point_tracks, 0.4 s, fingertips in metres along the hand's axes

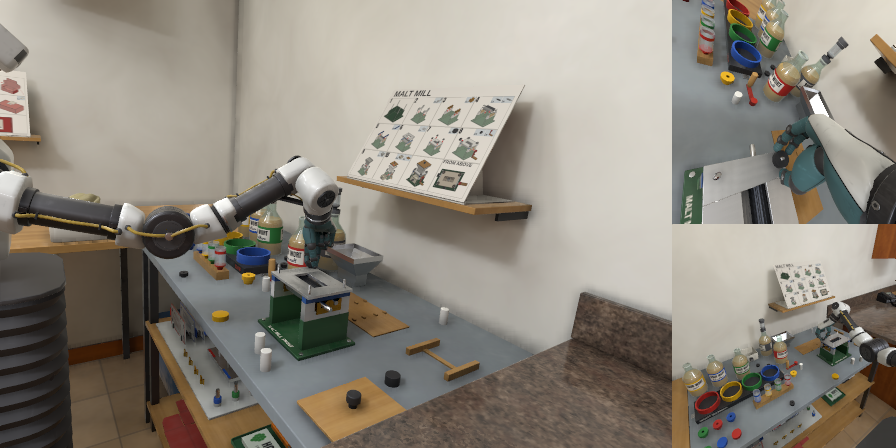R -63 91 1040, -8 97 22, 7 -22 97, 20, tips 2 27 122, 26 59 125, 3 66 126, -10 43 56, -22 42 51. Base. Camera 471, 8 -97 -22
0: (313.2, 212.4, 1.013)
1: (308.6, 262.1, 1.020)
2: (310.8, 257.2, 1.060)
3 thumb: (0.002, 0.027, 0.122)
4 index: (0.026, 0.059, 0.125)
5 middle: (0.003, 0.066, 0.126)
6 ring: (-0.010, 0.043, 0.056)
7 little: (-0.022, 0.042, 0.051)
base: (0.000, 0.000, 0.000)

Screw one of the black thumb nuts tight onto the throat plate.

0: (313.7, 212.5, 1.013)
1: (308.0, 263.8, 1.006)
2: (312.0, 256.0, 1.071)
3 thumb: (0.014, 0.015, 0.124)
4 index: (0.023, 0.079, 0.125)
5 middle: (0.006, 0.078, 0.125)
6 ring: (-0.010, 0.040, 0.065)
7 little: (-0.021, 0.040, 0.058)
